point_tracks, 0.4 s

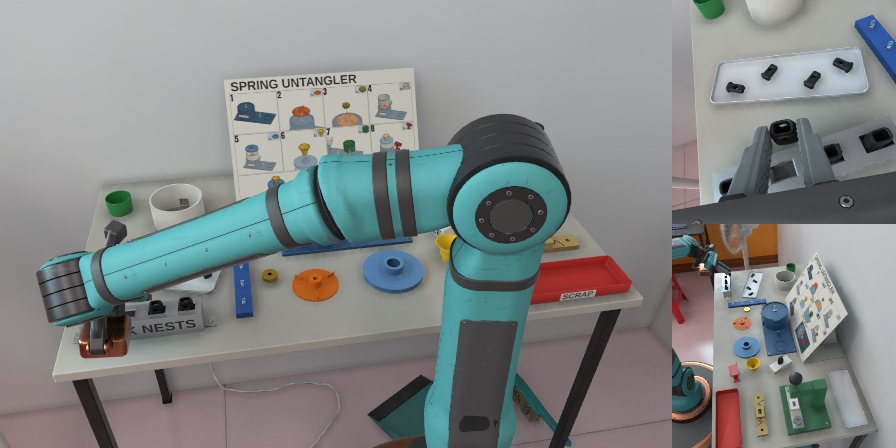R -346 104 989, -3 8 100, 100 -3 4, 24. Base. Camera 771, 0 -80 -60
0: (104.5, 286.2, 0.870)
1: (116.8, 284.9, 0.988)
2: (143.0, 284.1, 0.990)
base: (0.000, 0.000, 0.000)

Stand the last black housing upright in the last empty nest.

0: (99.7, 301.9, 0.852)
1: (106.8, 299.4, 0.968)
2: (130.6, 296.7, 0.973)
